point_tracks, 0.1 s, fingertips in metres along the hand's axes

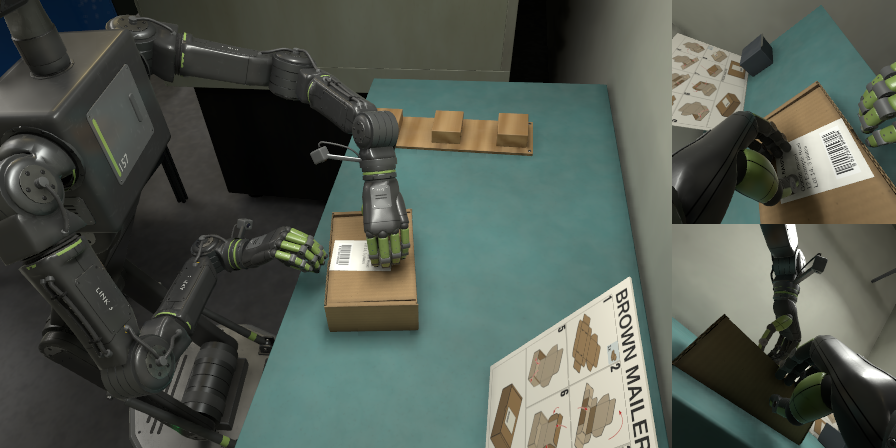R -38 73 1061, 89 46 4, 37 -65 -66, 19, tips 15 30 124, 21 64 126, 4 64 125, -12 64 121, -28 66 109. L 78 51 1014, 11 72 69, -2 -69 72, 30, tips 14 -25 124, 21 -70 125, 4 -69 125, -13 -70 122, -27 -73 110. Base. Camera 1690, -11 -71 -69
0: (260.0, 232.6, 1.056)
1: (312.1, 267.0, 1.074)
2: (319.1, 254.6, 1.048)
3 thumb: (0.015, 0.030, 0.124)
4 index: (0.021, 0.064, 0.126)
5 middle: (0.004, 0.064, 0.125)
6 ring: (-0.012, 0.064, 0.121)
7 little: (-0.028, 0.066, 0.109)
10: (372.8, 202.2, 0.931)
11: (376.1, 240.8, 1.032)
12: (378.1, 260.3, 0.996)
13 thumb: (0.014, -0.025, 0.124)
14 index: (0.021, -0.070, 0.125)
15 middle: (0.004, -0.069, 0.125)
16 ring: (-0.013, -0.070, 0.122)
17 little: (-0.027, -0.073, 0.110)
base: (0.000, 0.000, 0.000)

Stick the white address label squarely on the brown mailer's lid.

0: (259.9, 232.4, 1.056)
1: (312.0, 266.8, 1.074)
2: (319.0, 254.4, 1.048)
3 thumb: (0.015, 0.029, 0.124)
4 index: (0.020, 0.064, 0.125)
7 little: (-0.028, 0.067, 0.109)
10: (365.7, 203.7, 0.936)
11: (369.9, 245.6, 1.030)
12: (371.0, 257.8, 1.007)
13 thumb: (0.016, -0.039, 0.121)
14 index: (0.021, -0.063, 0.124)
15 middle: (0.004, -0.067, 0.124)
17 little: (-0.027, -0.072, 0.110)
